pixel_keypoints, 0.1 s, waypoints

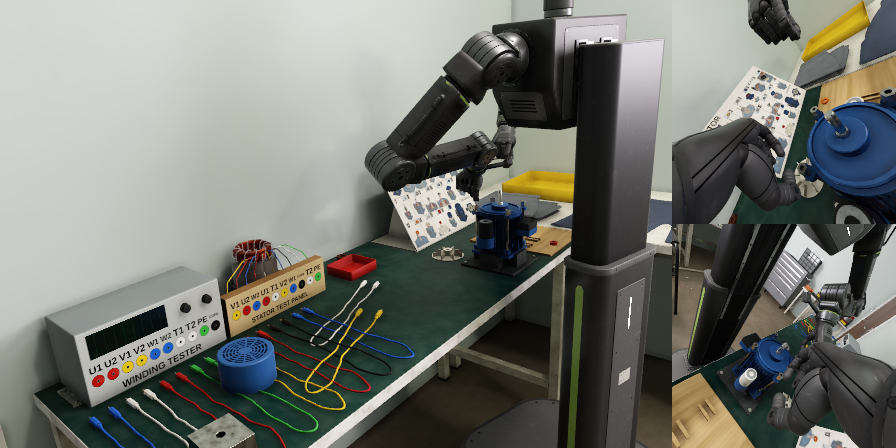R 530 -186 1677, 10 97 23, -48 25 -84, 10, tips 14 23 90, 15 56 92, 5 36 62, -9 34 56, -18 32 50. L 393 -70 1571, 6 92 38, 2 38 -93, 10, tips 14 -24 90, 14 -55 92, 6 -37 62, -8 -33 56, -18 -33 50. Base. Camera 627, -8 -95 -29

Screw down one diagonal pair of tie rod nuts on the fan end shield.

R674362469675422472676424464t500499500i499500500m500500500r500500500l500500500 L639407498641470497634464501t500500500i501500500m500500499r500500500l500500500 B500500500
